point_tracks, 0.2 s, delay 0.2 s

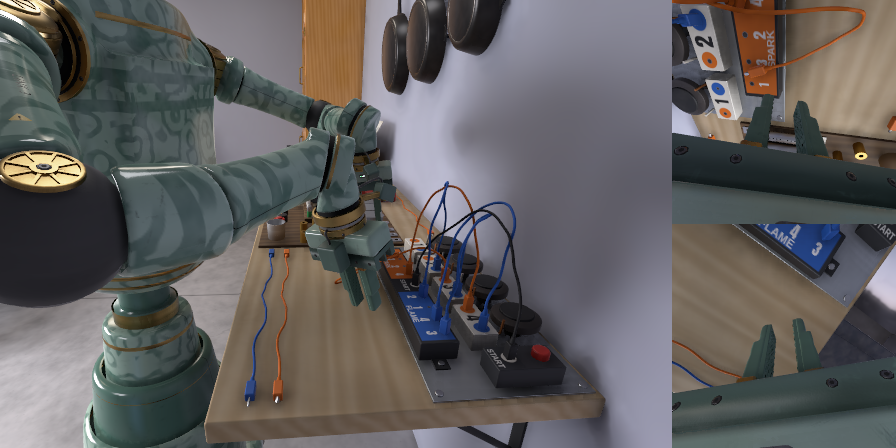R 42 108 539, 27 87 41, 77 7 -64, 21. L 75 -13 813, 15 89 43, -98 8 17, 24. Base. Camera 1214, 3 -94 -34
0: (342.8, 225.5, 0.489)
1: (352.8, 294.3, 0.552)
2: (375.6, 299.8, 0.526)
10: (362.8, 164.9, 0.761)
11: (359.2, 218.1, 0.817)
12: (379.1, 216.4, 0.809)
base: (0.000, 0.000, 0.000)

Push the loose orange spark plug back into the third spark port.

0: (342.9, 225.5, 0.489)
1: (352.9, 294.4, 0.552)
2: (375.8, 299.9, 0.526)
10: (363.2, 176.0, 0.750)
11: (365.7, 223.7, 0.824)
12: (386.1, 223.0, 0.804)
base: (0.000, 0.000, 0.001)
